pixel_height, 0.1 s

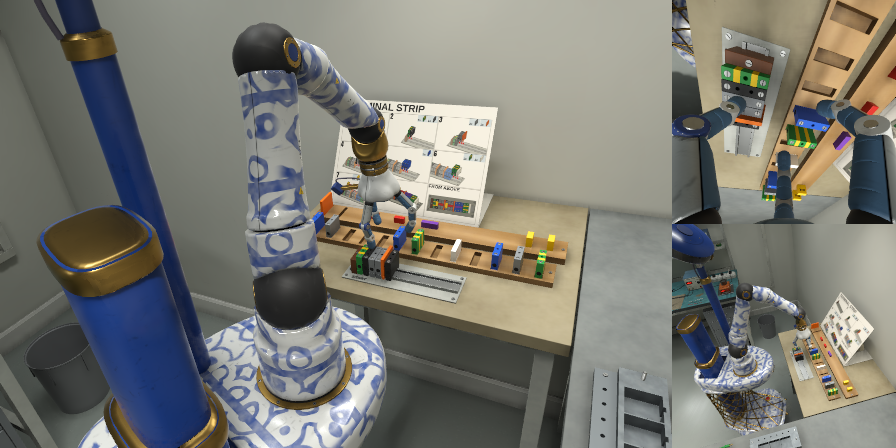R 61 589 947, 12 99 0, 64 -8 76, 87, tips 0 -56 148, 43 25 146, -42 25 146. Base. Camera 675, -5 51 86, 100 9 0

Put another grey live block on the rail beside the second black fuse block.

R368221085495511487498t500505498i500500500m500500500 B500500500
